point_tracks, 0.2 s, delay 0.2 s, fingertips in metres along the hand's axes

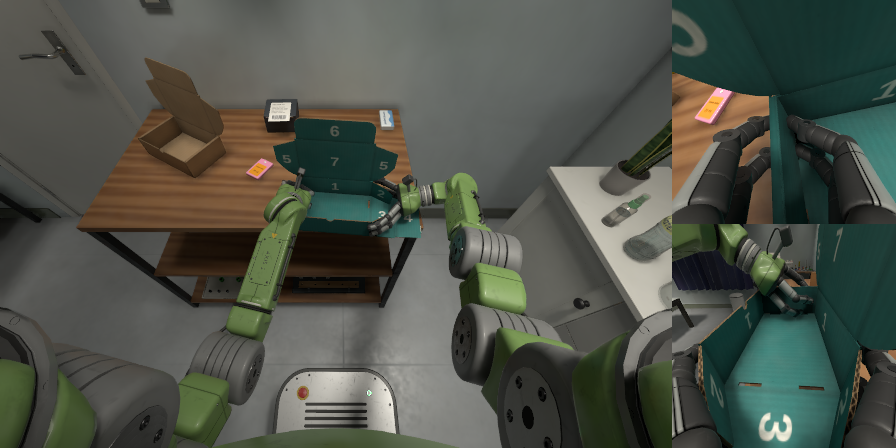R 94 -55 805, -96 15 24, 0 -84 55, 126, tips 18 -88 136, 18 82 140, -18 76 145, -18 -86 139. L -121 -100 841, -4 -31 95, 93 33 14, 4, tips 19 8 144, 18 -11 147, -18 0 144, -18 20 145. Base. Head 0 56. Camera 1477, 0 -56 -83
0: (408.1, 197.5, 0.776)
1: (368.2, 225.2, 0.765)
2: (365.2, 185.7, 0.845)
3 thumb: (0.018, -0.088, 0.136)
4 index: (0.018, 0.082, 0.140)
5 middle: (-0.018, 0.076, 0.145)
6 ring: (-0.018, -0.086, 0.139)
10: (291.6, 199.5, 0.727)
11: (299.7, 191.9, 0.843)
12: (292.4, 189.2, 0.840)
13 thumb: (0.019, 0.008, 0.144)
14 index: (0.018, -0.011, 0.147)
15 middle: (-0.018, 0.000, 0.144)
16 ring: (-0.018, 0.020, 0.145)
base: (0.000, 0.000, 0.000)
head: (0.002, 0.980)

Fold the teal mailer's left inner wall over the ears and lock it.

0: (407.4, 196.8, 0.782)
1: (367.8, 224.3, 0.770)
2: (364.8, 185.5, 0.851)
3 thumb: (0.018, -0.087, 0.137)
5 middle: (-0.018, 0.068, 0.148)
6 ring: (-0.018, -0.075, 0.143)
10: (291.7, 199.0, 0.734)
11: (299.2, 191.5, 0.849)
12: (293.1, 189.2, 0.846)
13 thumb: (0.018, -0.009, 0.134)
14 index: (0.018, 0.023, 0.125)
15 middle: (-0.018, 0.025, 0.125)
16 ring: (-0.018, -0.016, 0.129)
base: (0.001, 0.000, 0.000)
head: (0.003, 0.980)
